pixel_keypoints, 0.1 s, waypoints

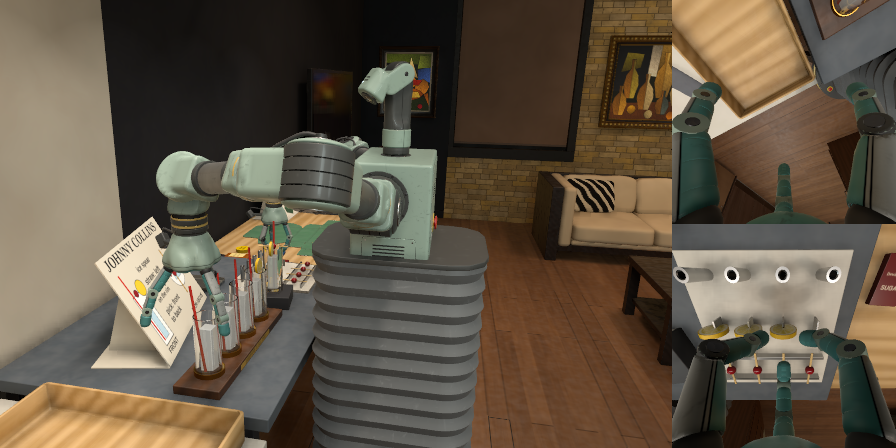R -215 82 1872, -1 97 26, 68 -18 71, 41, tips 0 -28 146, 25 14 146, -25 14 147. L -245 156 929, -1 96 26, 21 -25 94, 142, tips 0 82 147, 71 -41 147, -71 -41 147. Base. Camera 670, 1 -97 -26

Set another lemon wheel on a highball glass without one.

R438490502433541504444536500t500504500i496498500m504498500 L356535499 B500500500
